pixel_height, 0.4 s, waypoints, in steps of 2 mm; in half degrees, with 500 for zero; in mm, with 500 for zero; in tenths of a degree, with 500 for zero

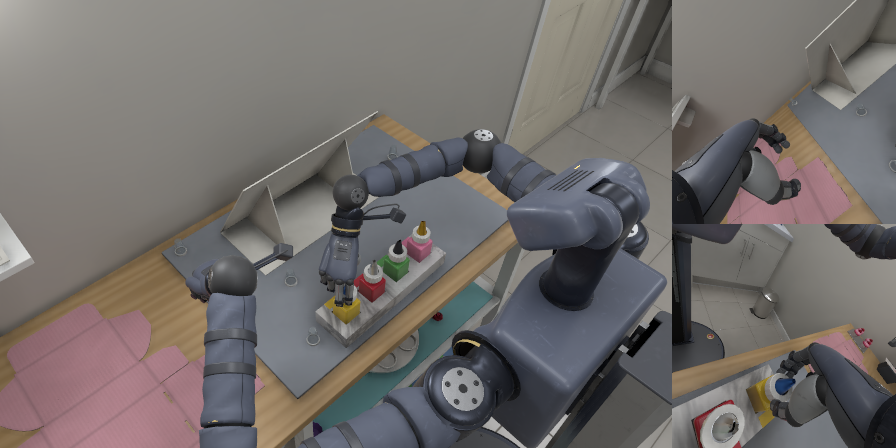R 29 993 708, 1 100 1, -20 1 -98, 33, tips 14 22 124, 24 70 126, 6 69 125, -10 40 63, -21 40 56. L -201 871 598, 0 100 1, 59 1 -80, 48, tips 15 -15 125, 24 -78 126, 6 -78 125, -10 -41 66, -21 -39 59. Base. Camera 1985, 0 74 67, 100 -1 0

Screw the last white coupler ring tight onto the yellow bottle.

R346290496500576502485t505529491i498483495m499486494r500500496l500501497 L225300557500500500499t500500500i500500500m500499500r500500500l500500500
